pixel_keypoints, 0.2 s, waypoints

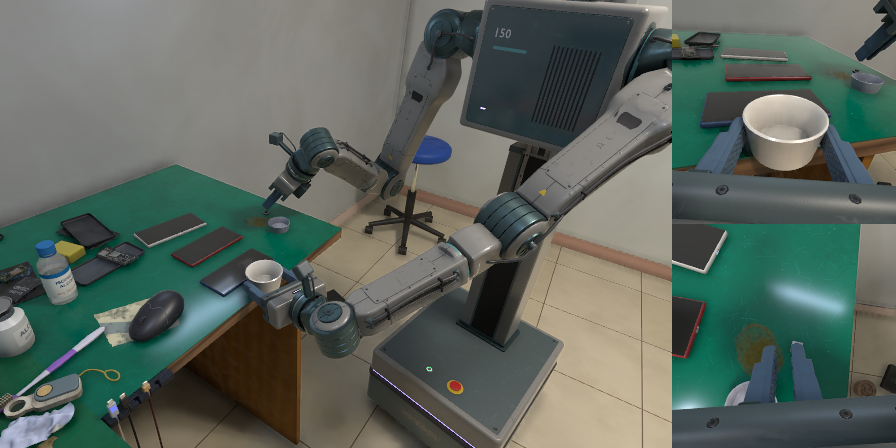R -162 -55 1008, -61 53 60, 33 -52 79, 13. L -135 110 799, -64 -28 71, 76 -30 57, 67. Camera 533, 5 -85 -52

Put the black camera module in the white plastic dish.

R458429505425465510438455519 L466620500448570498412594503
